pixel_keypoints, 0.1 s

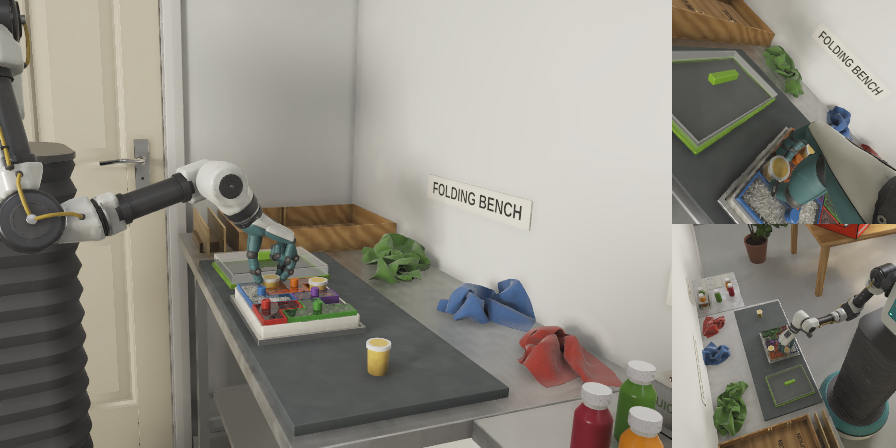R -127 100 1175, -1 97 24, 80 -13 58, 34, tips 15 21 125, 24 70 126, 6 70 125, -10 42 56, -22 41 51. Base. Camera 421, 3 -98 -21

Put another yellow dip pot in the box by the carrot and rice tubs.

R434473496419567492450558501t500489500i500513500m500512500r500500503l501500500 B500500500
